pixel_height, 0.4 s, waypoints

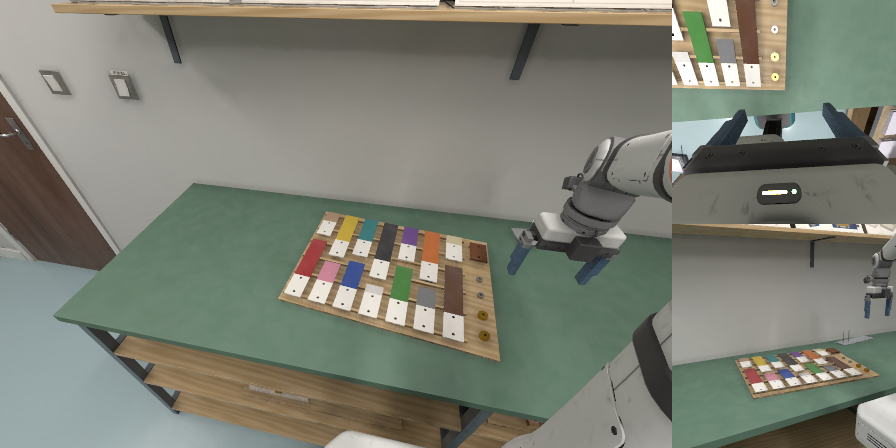R 398 422 356, 0 100 0, 98 0 -19, 110. Base. Camera 698, 0 65 76, 100 0 0

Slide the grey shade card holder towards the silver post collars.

R546266273502501500460 B500500500
